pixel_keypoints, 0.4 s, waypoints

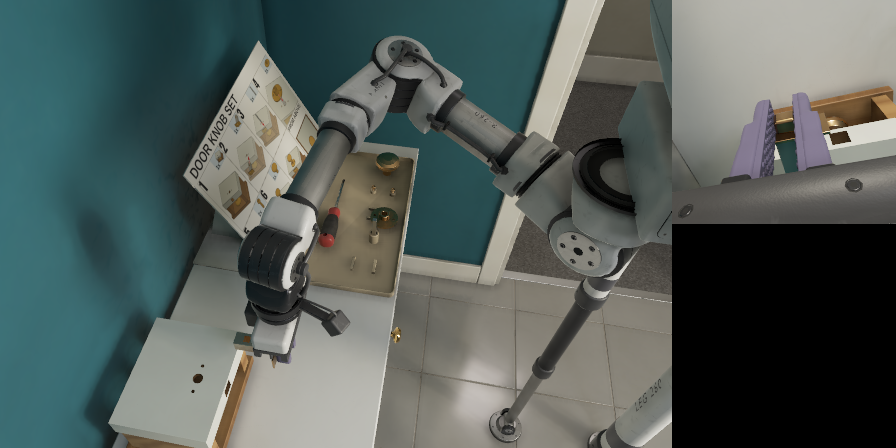R -74 185 827, 1 65 76, -20 75 -63, 15. Base. Camera 926, -1 -65 -76

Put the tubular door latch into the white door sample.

R438702534447748524443766536 B500500500
